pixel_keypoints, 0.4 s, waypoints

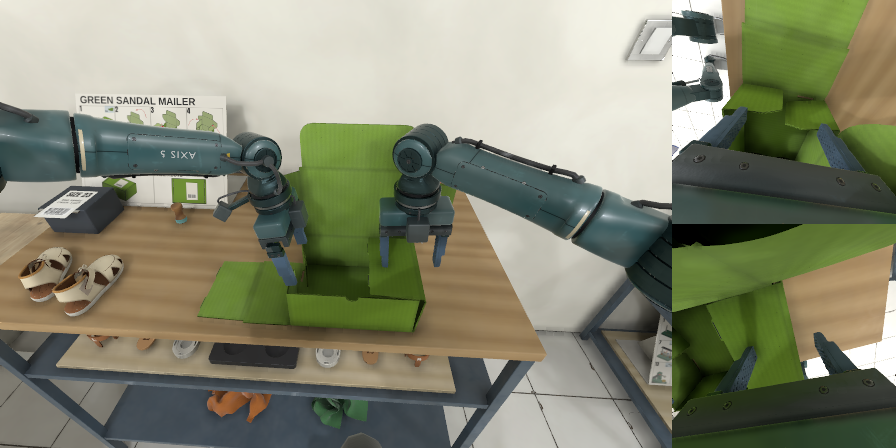R 135 63 554, 8 79 61, 99 -2 -11, 80. L -75 62 575, 21 78 59, 9 -61 79, 98. Base. Head 4 38. Camera 496, 0 -79 -61

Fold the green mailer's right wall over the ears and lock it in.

R602480515553551500598564528 L439478509465523511453593504 B500500500 E499500
